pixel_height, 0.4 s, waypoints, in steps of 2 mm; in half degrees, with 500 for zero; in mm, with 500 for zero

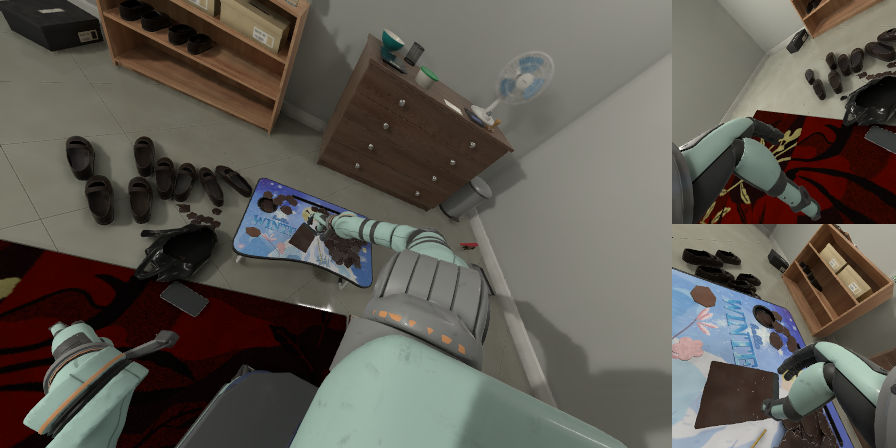R 240 708 509, 0 100 -1, -51 0 86, 38, tips 13 15 104, 18 65 106, 3 66 105. L -180 573 53, 0 100 0, 85 0 -53, 81, tips 13 10 103, 18 -89 104, 3 -90 105. Camera 1066, 35 73 58, 90 -44 0

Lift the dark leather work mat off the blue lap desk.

R312226176500500500503t500498500i500500500m500502500 L096346247500500500500
